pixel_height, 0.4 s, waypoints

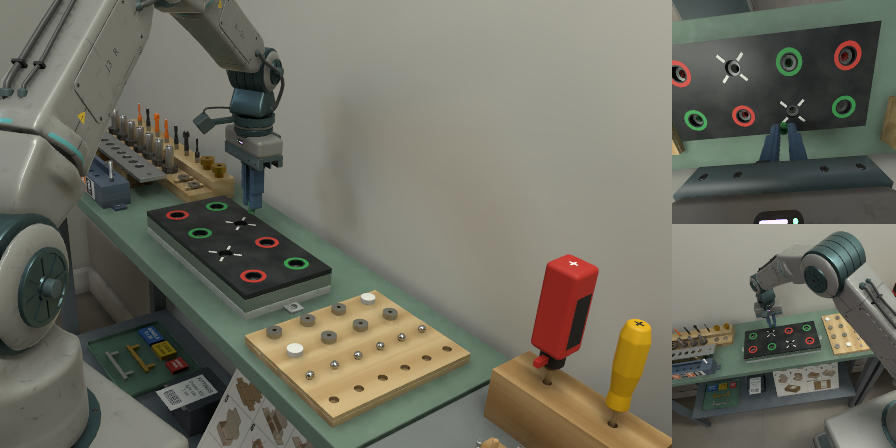R -114 460 1083, 0 100 0, -60 0 80, 11. Base. Camera 552, 3 42 91, 100 -6 0

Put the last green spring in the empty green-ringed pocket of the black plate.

R222185090500500500496
